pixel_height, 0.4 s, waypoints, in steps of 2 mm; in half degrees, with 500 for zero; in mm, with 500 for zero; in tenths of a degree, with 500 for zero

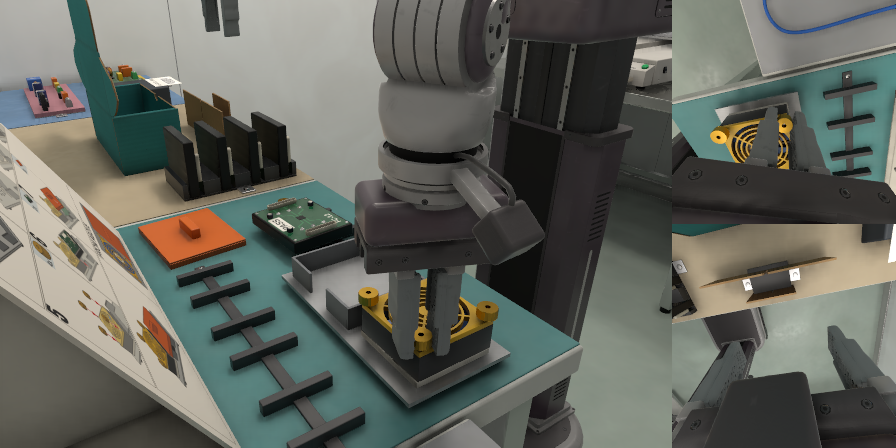R -224 114 1093, 0 100 0, -52 0 85, 94. L 61 260 330, 0 100 1, -99 0 -14, 17. Base. Camera 1173, -1 45 90, 100 2 0

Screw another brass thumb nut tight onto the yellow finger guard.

R221026530 L419333457500557500515 B500500500
